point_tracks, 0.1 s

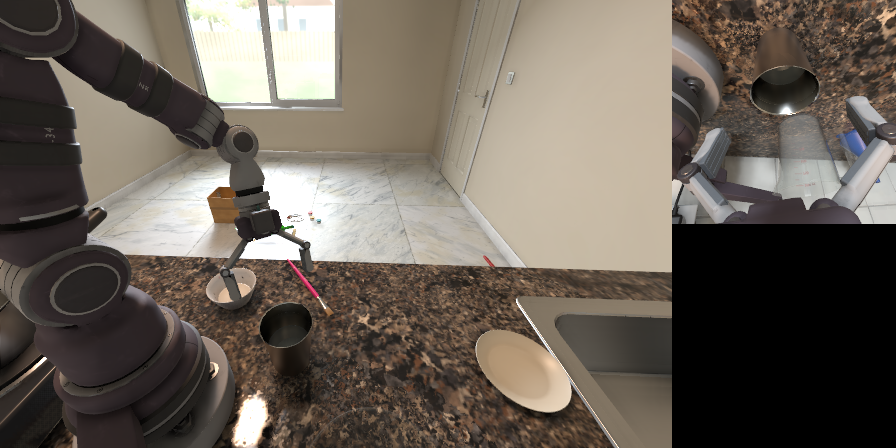R -86 84 361, 19 96 23, 86 -27 43, 92. Camera 408, 0 -84 -54
0: (251.1, 199.1, 0.334)
1: (232.6, 298.8, 0.337)
2: (309.9, 268.7, 0.385)

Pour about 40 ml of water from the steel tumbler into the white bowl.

0: (251.1, 201.2, 0.336)
1: (233.0, 300.7, 0.338)
2: (310.1, 270.4, 0.386)
